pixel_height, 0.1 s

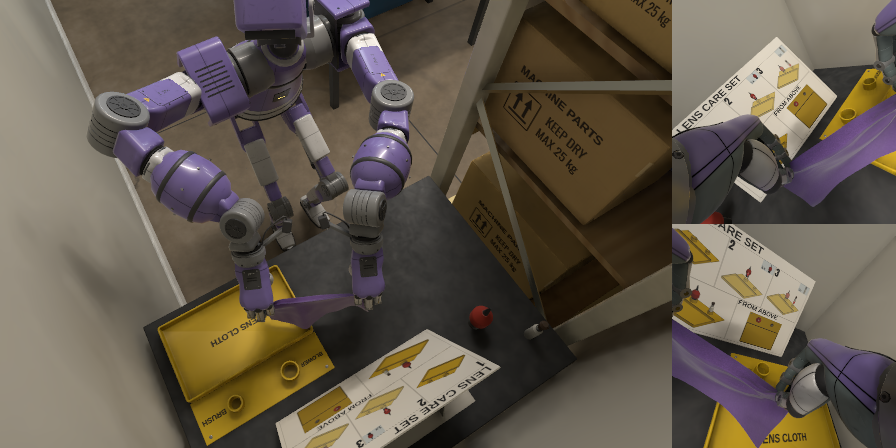R -154 941 277, 1 100 0, 11 -1 -99, 0, tips 16 43 122, 20 57 124, 4 56 124, -12 53 122. L 46 942 301, 0 100 0, -11 0 99, 0, tips 17 -42 122, 21 -57 125, 4 -57 125, -12 -53 122. Base. Camera 1110, -1 90 45, 100 1 0

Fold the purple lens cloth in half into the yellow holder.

R267303169500500500500t501505498i500494498m500499499r500501500 L359292168500500500500t499495498i500506498m501502498r500500500 B513512430
